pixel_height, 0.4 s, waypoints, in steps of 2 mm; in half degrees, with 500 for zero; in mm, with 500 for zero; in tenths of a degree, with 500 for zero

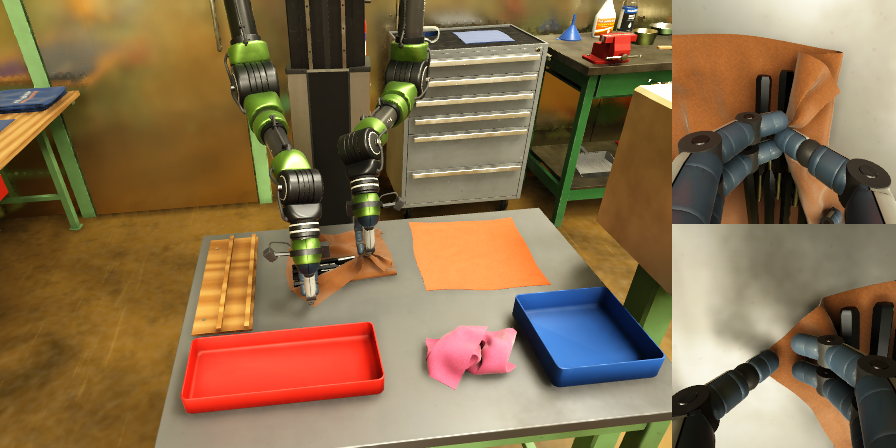R -81 694 806, 0 100 6, -12 -6 99, 9, tips 0 -12 144, 12 14 146, -12 13 146. L 44 663 911, 0 100 0, 13 0 -99, 0, tips 0 2 141, 12 -6 145, -12 -7 145. Base. Camera 1560, -2 54 84, 100 4 0

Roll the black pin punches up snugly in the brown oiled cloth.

R309293432500500501497t500501501i500497500m500498500 L365250449t500486492i500515492m500515492 B500500500
